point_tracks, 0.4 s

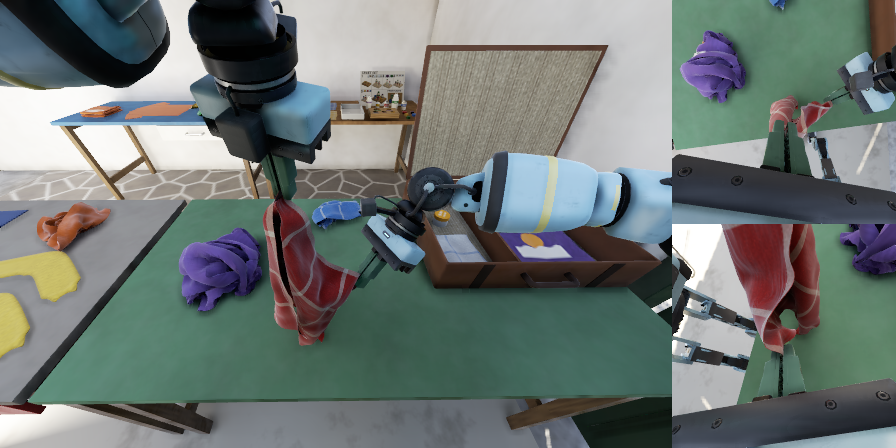R 48 109 438, -54 79 29, -41 -55 73, 2. L -66 -47 286, -2 56 83, 93 32 -20, 3. Base. Head 0 41. Camera 1378, 0 -75 -66
0: (397.8, 230.9, 0.403)
1: (362.6, 282.9, 0.430)
2: (357.1, 274.8, 0.446)
10: (258.2, 85.8, 0.187)
11: (291.3, 188.6, 0.284)
12: (275.6, 183.5, 0.289)
base: (0.000, 0.000, 0.000)
head: (-0.001, 0.722)

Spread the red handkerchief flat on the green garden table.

0: (407.0, 218.9, 0.378)
1: (372.7, 274.6, 0.415)
2: (367.7, 267.1, 0.430)
10: (244.8, 94.7, 0.193)
11: (283.9, 192.9, 0.289)
12: (264.4, 191.4, 0.291)
head: (-0.001, 0.724)
